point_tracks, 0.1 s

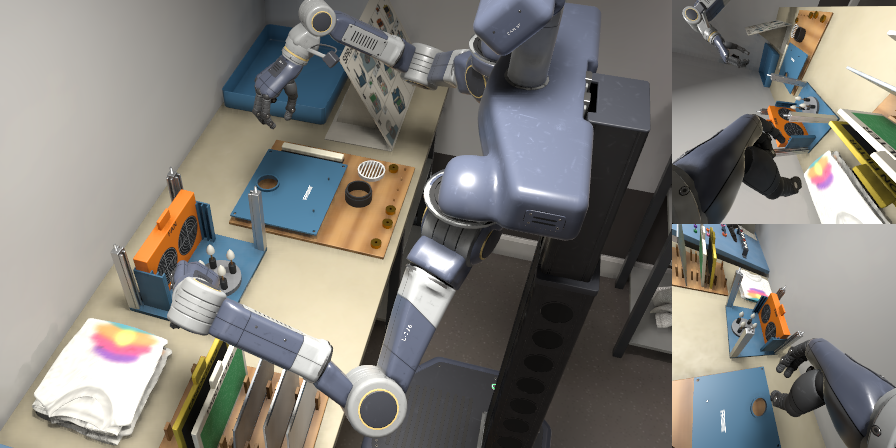R -127 -234 1576, 0 70 72, -85 38 -37, 27, tips 15 25 125, 24 67 125, 6 68 125, -10 40 66, -22 39 60. L -265 145 1252, -53 47 71, -28 69 -67, 38, tips 15 -11 125, 16 -84 126, 6 -43 74, -10 -40 66, -21 -39 60. Base. Camera 2055, 0 -69 -72
0: (274.2, 71.3, 1.489)
1: (287.0, 113.9, 1.584)
2: (268.3, 120.9, 1.567)
3: (0.015, 0.025, 0.125)
4: (0.024, 0.067, 0.125)
5: (0.006, 0.068, 0.125)
6: (-0.010, 0.040, 0.066)
7: (-0.022, 0.039, 0.060)
10: (211.6, 277.1, 1.167)
11: (176.8, 318.2, 1.233)
12: (190.7, 293.0, 1.271)
13: (0.015, -0.011, 0.125)
14: (0.016, -0.084, 0.126)
15: (0.006, -0.043, 0.074)
16: (-0.010, -0.040, 0.066)
17: (-0.021, -0.039, 0.060)
base: (0.000, 0.000, 0.000)

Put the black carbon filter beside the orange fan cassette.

0: (274.2, 71.4, 1.489)
1: (287.0, 113.9, 1.584)
2: (268.3, 120.9, 1.567)
7: (-0.021, 0.039, 0.060)
10: (217.2, 298.4, 1.135)
11: (181.3, 339.7, 1.200)
12: (195.6, 312.9, 1.239)
15: (0.006, -0.044, 0.074)
16: (-0.010, -0.041, 0.065)
17: (-0.021, -0.039, 0.059)
